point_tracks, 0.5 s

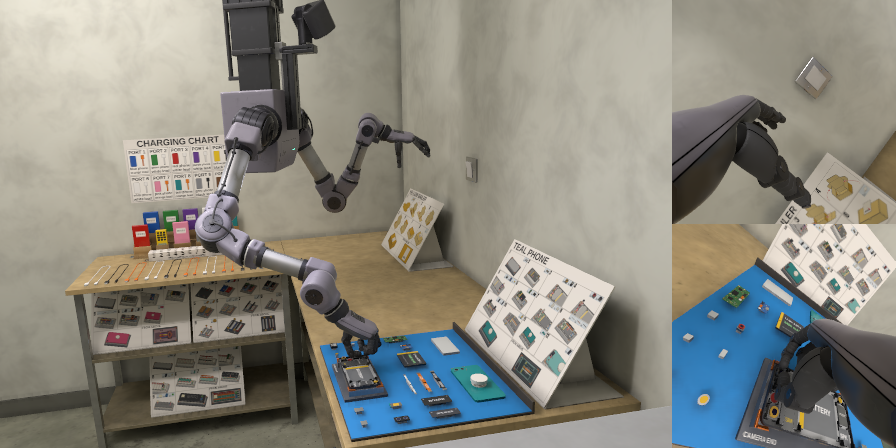R 69 340 1344, 5 97 22, 100 -6 3, 0, tips 15 37 108, 22 56 110, 5 43 69, -12 41 61, -27 39 55. L 299 -249 2042, 43 83 37, -90 35 26, 96, tips 15 12 123, 26 -105 124, 5 -106 125, -16 -106 122, -40 -102 103. Base. Camera 665, -5 -97 -22
0: (360.3, 312.5, 1.317)
1: (358.2, 357.0, 1.344)
2: (366.0, 356.5, 1.344)
3: (0.015, 0.037, 0.108)
4: (0.022, 0.056, 0.110)
5: (0.005, 0.043, 0.069)
6: (-0.012, 0.041, 0.061)
7: (-0.027, 0.039, 0.055)
10: (400.5, 130.7, 1.998)
11: (398.4, 164.1, 2.057)
12: (426.6, 152.6, 2.027)
13: (0.015, 0.012, 0.123)
14: (0.026, -0.105, 0.124)
15: (0.005, -0.106, 0.125)
16: (-0.016, -0.106, 0.122)
17: (-0.040, -0.102, 0.103)
base: (0.000, 0.000, 0.000)

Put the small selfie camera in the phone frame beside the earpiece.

0: (360.2, 312.8, 1.318)
1: (356.7, 357.3, 1.344)
2: (367.3, 356.6, 1.345)
3: (0.015, 0.030, 0.109)
4: (0.022, 0.060, 0.110)
5: (0.005, 0.043, 0.070)
6: (-0.011, 0.041, 0.062)
10: (400.5, 130.7, 1.999)
11: (398.4, 164.1, 2.058)
12: (426.6, 152.6, 2.028)
